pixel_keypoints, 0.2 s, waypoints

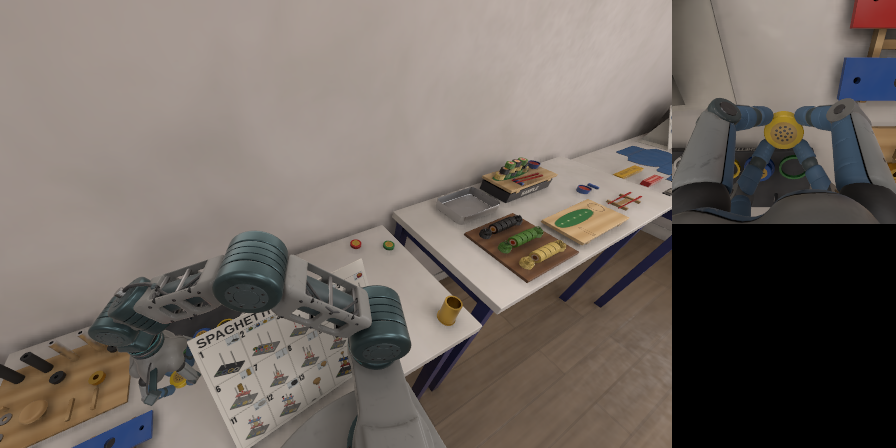R -386 373 626, 0 77 64, -95 -20 24, 42, tips 0 -31 157, 30 0 157, 0 30 157, -30 0 157. Base. Camera 760, 0 -77 -64

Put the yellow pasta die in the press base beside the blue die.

R332655554359695551345686544t500512496i480500492m500481492r520500492 B500500500
